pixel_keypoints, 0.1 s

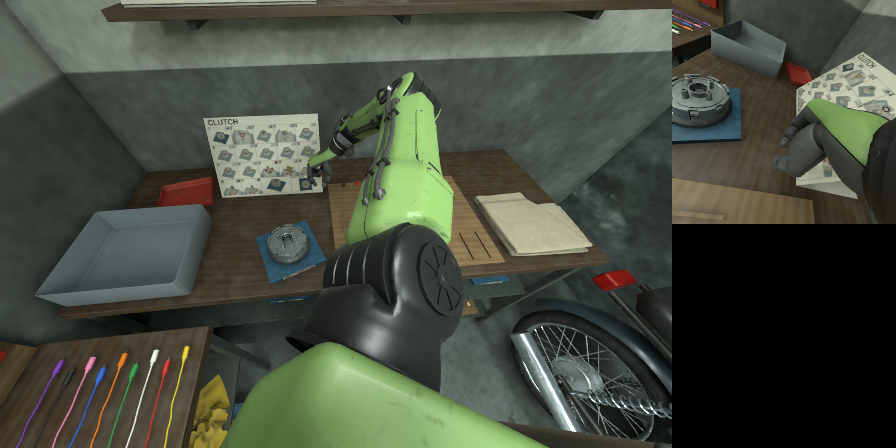R -60 -145 805, -3 72 69, -99 -11 6, 6, tips 16 31 123, 16 61 124, 6 43 72, -10 41 64. Base. Head -66 52. Camera 676, 0 -61 -79

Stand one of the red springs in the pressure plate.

R492381523497429520487426526t500495501i499506501m500500502r500500502 B500500500
